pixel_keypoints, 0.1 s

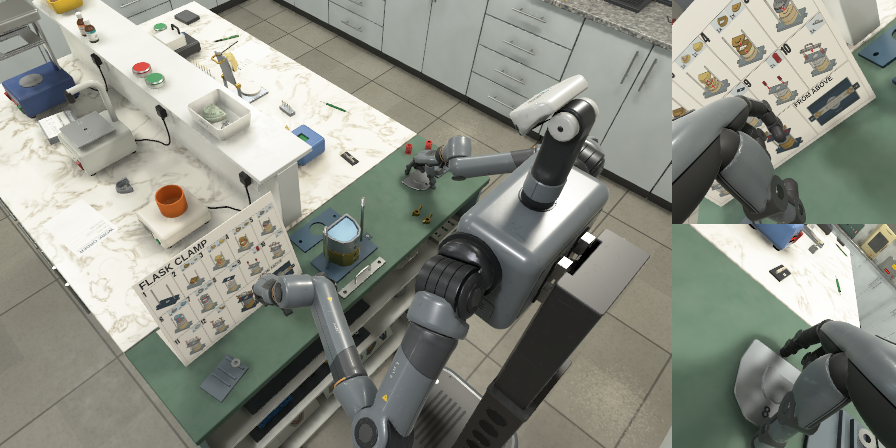R 296 -161 1761, 0 62 78, -71 -55 43, 62, tips 17 -7 124, 28 99 125, 6 44 75, -13 40 67. L -156 203 1313, 0 63 78, 70 55 -44, 27, tips 17 -17 108, 27 -76 109, 6 -44 75, -13 -40 67. Base. Camera 2180, 0 -63 -78

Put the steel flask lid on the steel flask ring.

R588394503593441503574423503t500500500i500500500m500500501r500500500 L435577500446625498433605501t500500500i500500500m500499500r500500500 B500500500
